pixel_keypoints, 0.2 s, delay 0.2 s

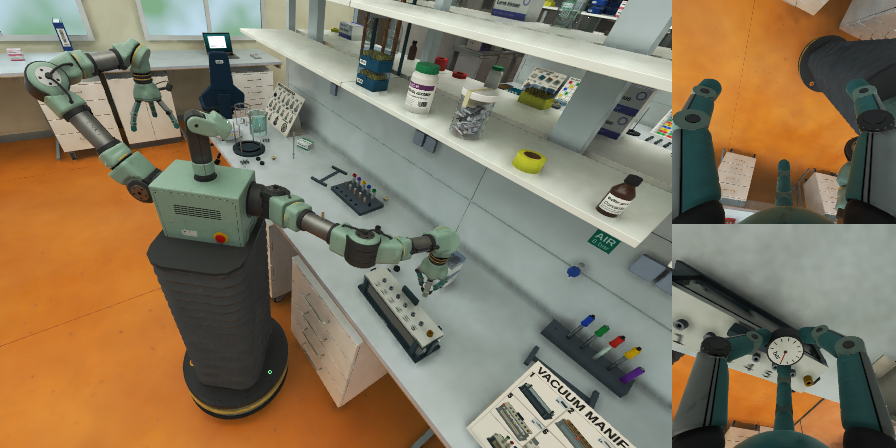R 329 230 1095, -3 76 65, 56 55 -62, 36, tips 0 -25 146, 24 13 146, -23 13 146. L -705 -397 1185, -11 76 64, 99 14 0, 142, tips 0 82 147, 71 -41 147, -71 -41 147. Base. Camera 1903, 11 -76 -64

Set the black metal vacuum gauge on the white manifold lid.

R605594405592621410600635414t500508497i489495496m512494495 L310299499 B500500500
